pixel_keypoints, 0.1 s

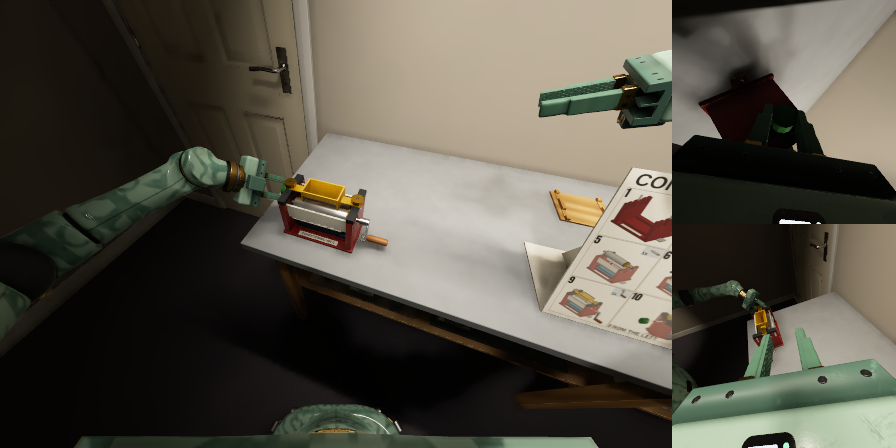R 316 -179 331, -80 -10 58, 49 -66 56, 32. L -134 -91 599, 74 10 67, 24 -96 -11, 31. Base. Head 0 50. Camera 485, 0 -64 -77

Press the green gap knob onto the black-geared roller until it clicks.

R849285499 L404432498452430498447466500 B500500501 E500500
